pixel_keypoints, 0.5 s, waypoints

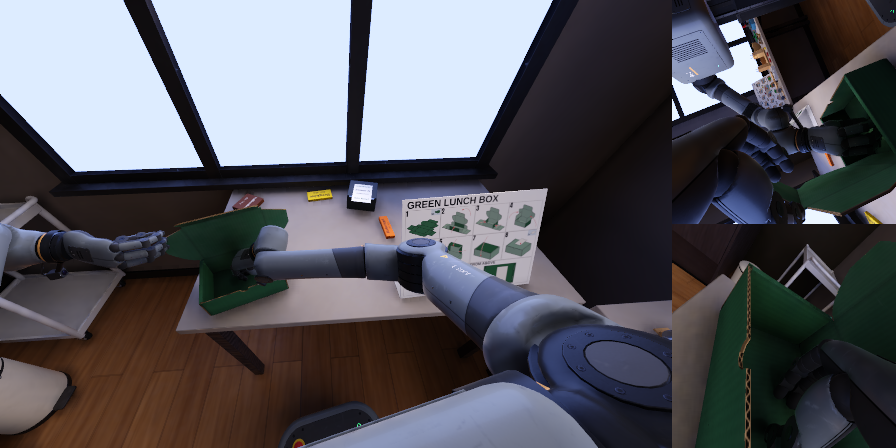R -268 167 712, -1 63 78, -99 -13 9, 26, tips 16 25 123, 25 68 125, 6 68 124, -15 69 121. L -435 41 539, 52 -32 79, -83 -40 38, 33, tips 17 -22 124, 26 -71 125, 6 -71 124, -15 -72 121. Base. Head -14 46. Camera 1427, 0 -70 -72

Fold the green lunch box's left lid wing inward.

R405551513422580511412578510t501501501i500499500m500500500r500500500 L251557509314516509327531504t500500500i500500500m500500500r500500500 B500500500
